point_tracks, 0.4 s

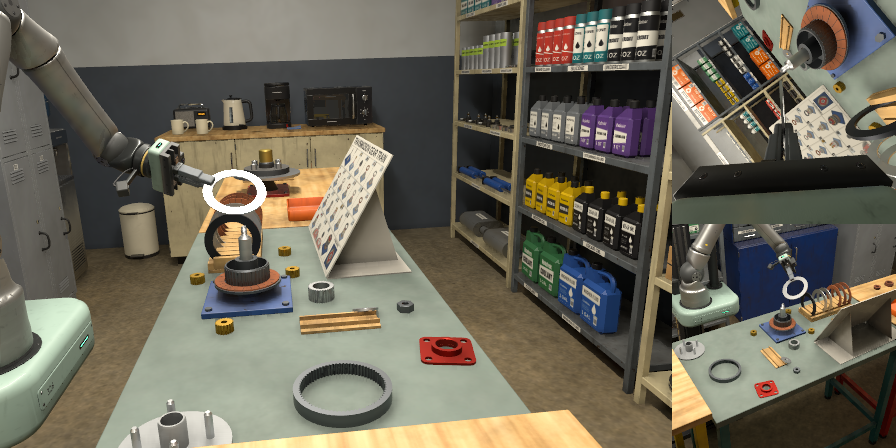R -264 -86 1116, 94 32 -10, -15 67 73, 3. Base. Camera 1247, -3 -96 -26
0: (154.6, 163.2, 1.128)
1: (207.2, 177.2, 1.107)
2: (207.5, 185.1, 1.124)
base: (0.000, 0.000, 0.000)

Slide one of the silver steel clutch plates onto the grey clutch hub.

0: (156.5, 181.5, 1.104)
1: (210.5, 190.1, 1.078)
2: (210.5, 199.1, 1.088)
